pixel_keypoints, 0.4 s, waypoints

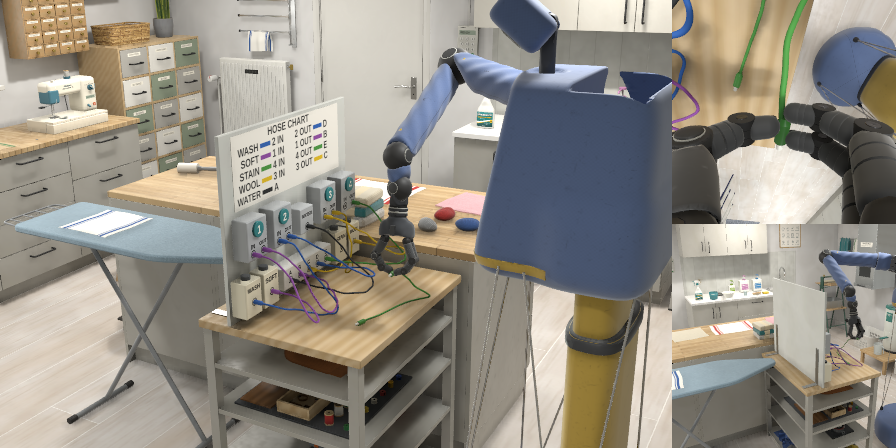R 178 152 2546, -5 99 12, 93 9 -36, 4, tips 0 -16 159, 15 9 162, -15 13 161. Base. Camera 1134, -2 -95 -32

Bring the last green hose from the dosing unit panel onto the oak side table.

R542541509538597509542598511t500508496i500492495m500493497 B500500500
